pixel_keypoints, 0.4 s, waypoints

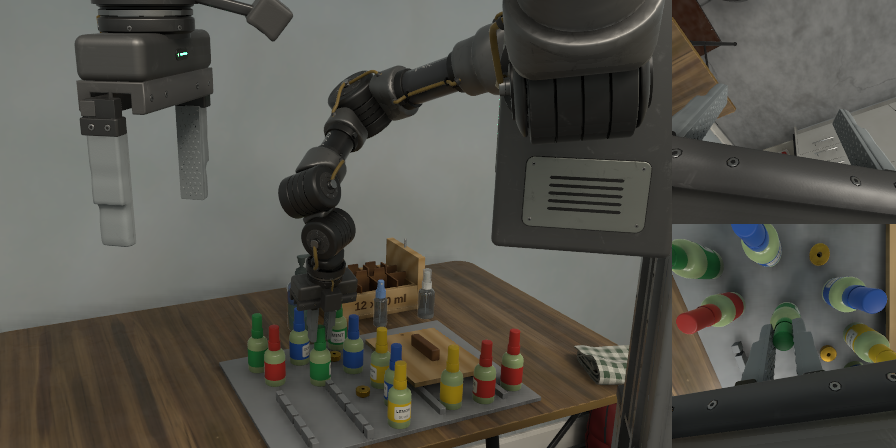R -29 199 1333, -8 88 47, 92 -12 38, 19. L -128 -15 530, 0 96 29, -23 29 -93, 110. Base. Camera 1441, 0 -96 -29

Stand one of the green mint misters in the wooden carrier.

R489513488475601490492597488 L312214500 B500500500
